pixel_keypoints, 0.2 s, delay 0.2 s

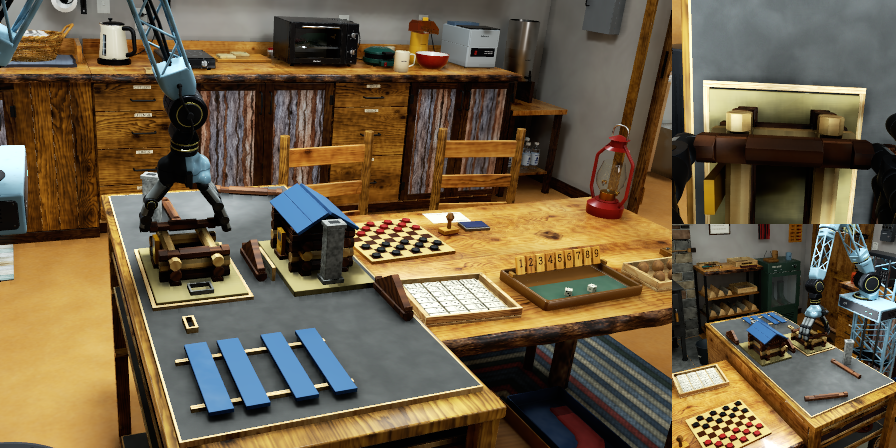R -351 -8 1626, -13 85 51, 93 -7 36, 143, tips 0 -85 177, 30 94 176, 0 82 179, -30 95 177. Camera 1564, 7 -93 -36

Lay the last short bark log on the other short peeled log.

R348430502315503504379495500t500529505i500501500m500453503r500500500
